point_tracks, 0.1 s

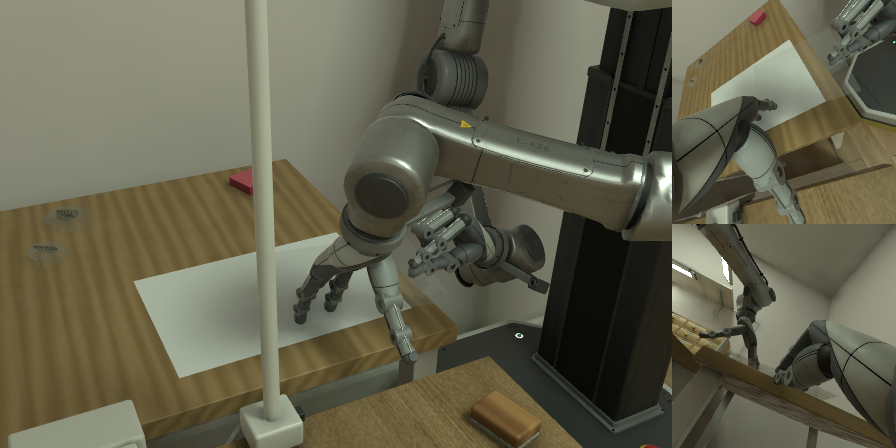R 110 53 999, -79 45 -43, -18 -83 -53, 0, tips 17 43 136, 20 56 136, 7 47 74, -11 43 66. L 38 127 827, 17 95 27, 57 13 -81, 104, tips 6 32 123, 28 -143 117, 5 -166 110, -15 -145 117. Camera 539, 1 -87 -49
0: (478.4, 222.5, 1.050)
1: (417.1, 267.8, 1.005)
2: (415.3, 256.1, 0.994)
3: (0.017, 0.043, 0.136)
4: (0.020, 0.056, 0.136)
5: (0.007, 0.047, 0.074)
6: (-0.011, 0.043, 0.066)
10: (350.8, 235.7, 0.795)
11: (403.9, 351.2, 0.777)
12: (337.3, 323.1, 0.878)
13: (0.006, 0.032, 0.123)
14: (0.028, -0.143, 0.117)
15: (0.005, -0.166, 0.110)
16: (-0.015, -0.145, 0.117)

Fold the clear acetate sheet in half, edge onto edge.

0: (478.2, 220.9, 1.049)
1: (417.0, 267.0, 1.004)
2: (415.0, 255.3, 0.993)
3: (0.019, 0.060, 0.131)
4: (0.021, 0.040, 0.130)
5: (0.007, 0.047, 0.071)
6: (-0.011, 0.044, 0.063)
10: (349.9, 237.3, 0.797)
11: (404.3, 351.9, 0.778)
12: (337.9, 325.3, 0.879)
13: (0.006, 0.031, 0.123)
14: (0.028, -0.143, 0.118)
15: (0.005, -0.165, 0.110)
16: (-0.016, -0.144, 0.117)
